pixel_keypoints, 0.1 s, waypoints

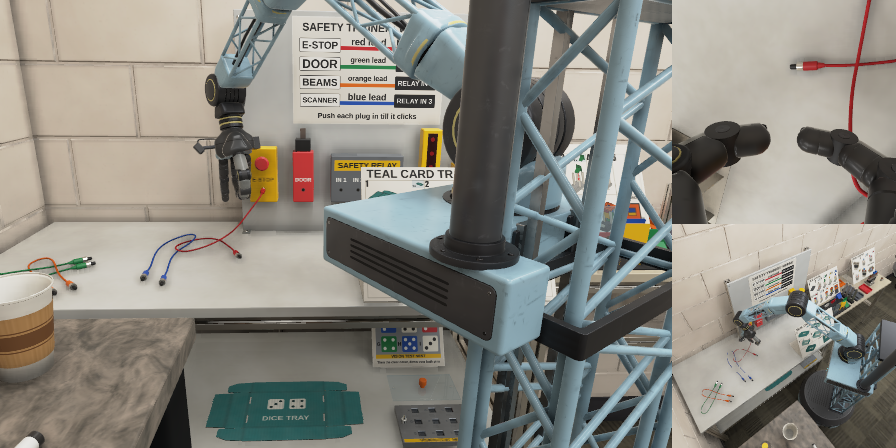R -239 -68 1252, 16 99 4, -33 1 95, 21, tips 0 -24 158, 30 124 157, 0 21 160, -30 124 157. Camera 474, 1 -95 -30

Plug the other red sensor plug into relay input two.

R402398496403468497407467504t500500500i500500500m500499500r500500500
